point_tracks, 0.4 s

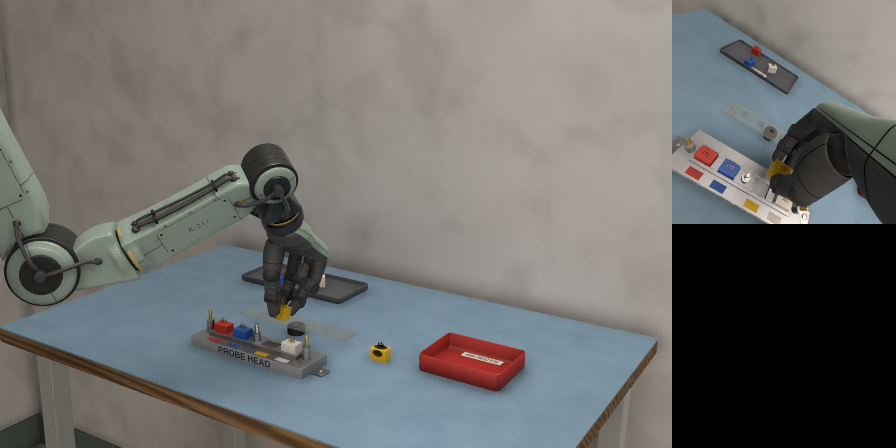R -89 132 1390, -19 96 22, 54 -8 84, 15, tips 19 39 148, 31 73 150, 8 73 150, -14 51 68. Camera 592, 0 -96 -27
0: (293.6, 233.3, 1.364)
1: (274.1, 304.8, 1.376)
2: (286.8, 301.4, 1.405)
3: (0.019, 0.039, 0.148)
4: (0.031, 0.073, 0.150)
5: (0.008, 0.073, 0.150)
6: (-0.014, 0.051, 0.068)

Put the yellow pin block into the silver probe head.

0: (287.7, 249.1, 1.360)
1: (268.2, 319.4, 1.376)
2: (275.7, 317.6, 1.393)
3: (0.021, 0.052, 0.145)
4: (0.030, 0.065, 0.148)
5: (0.007, 0.067, 0.147)
6: (-0.014, 0.051, 0.067)
